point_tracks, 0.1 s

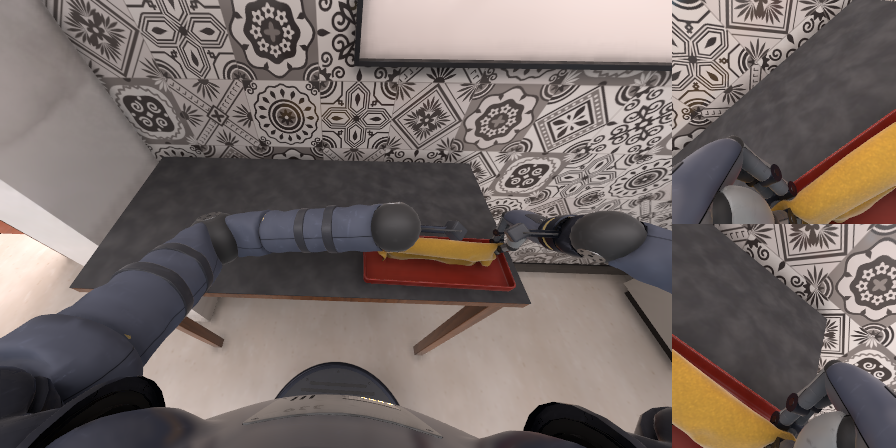R 371 50 564, 0 60 80, 6 -80 60, 0, tips 15 36 125, 24 48 125, 6 49 126, -10 43 56, -22 41 51. L 107 37 574, 0 59 80, -7 80 -59, 0, tips 15 -39 126, 24 -53 126, 6 -52 126, -10 -43 56, -22 -42 51. Base. Head 3 53. Camera 545, 0 -60 -80
0: (529.3, 211.5, 0.468)
1: (497.6, 248.4, 0.558)
2: (494.7, 240.9, 0.570)
3: (0.015, 0.036, 0.125)
4: (0.024, 0.048, 0.125)
5: (0.006, 0.049, 0.126)
6: (-0.010, 0.043, 0.056)
7: (-0.022, 0.041, 0.051)
10: (390.1, 205.5, 0.477)
11: (381.0, 242.5, 0.568)
12: (380.7, 235.4, 0.580)
13: (0.015, -0.039, 0.126)
14: (0.024, -0.053, 0.126)
15: (0.006, -0.052, 0.126)
16: (-0.010, -0.043, 0.056)
17: (-0.022, -0.042, 0.051)
base: (0.000, 0.000, 0.000)
head: (0.052, 0.930)

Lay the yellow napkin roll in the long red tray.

0: (527.8, 223.3, 0.471)
1: (496.5, 258.1, 0.561)
2: (493.7, 250.6, 0.573)
3: (0.021, 0.079, 0.101)
4: (0.016, 0.028, 0.115)
5: (0.003, 0.028, 0.112)
7: (-0.021, 0.041, 0.051)
10: (388.9, 217.0, 0.481)
11: (380.1, 252.1, 0.571)
12: (379.7, 244.8, 0.583)
13: (0.021, -0.085, 0.099)
14: (0.018, -0.030, 0.115)
15: (0.004, -0.031, 0.112)
16: (-0.011, -0.044, 0.055)
17: (-0.021, -0.041, 0.051)
